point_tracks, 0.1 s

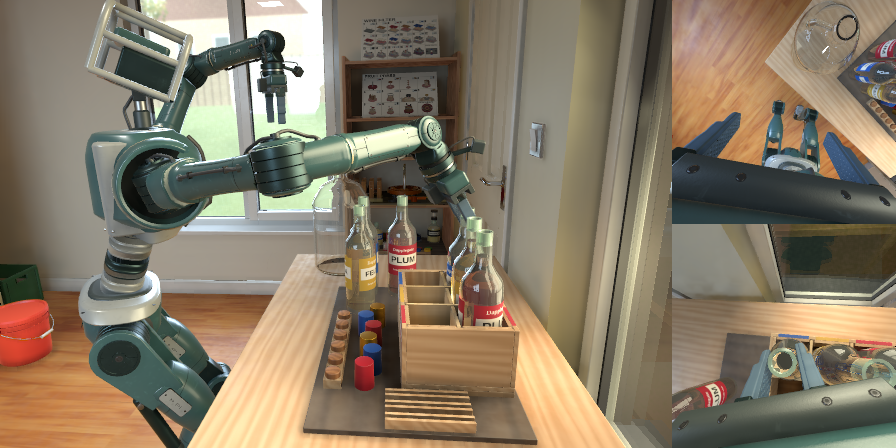R 270 -4 925, 52 79 32, 19 25 -95, 31. L -174 -306 1321, 3 96 26, 38 23 -89, 110. Base. Camera 509, -3 -96 -26
0: (441.0, 172.4, 0.887)
1: (461.8, 218.0, 0.949)
2: (473.4, 224.2, 0.901)
10: (272.3, 74.8, 1.289)
11: (281.3, 118.7, 1.263)
12: (269.4, 117.5, 1.379)
base: (0.000, 0.000, 0.000)

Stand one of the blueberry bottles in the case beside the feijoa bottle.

0: (440.7, 173.8, 0.889)
1: (459.2, 218.4, 0.959)
2: (475.2, 227.0, 0.893)
10: (272.2, 74.8, 1.289)
11: (281.2, 118.7, 1.263)
12: (269.3, 117.6, 1.379)
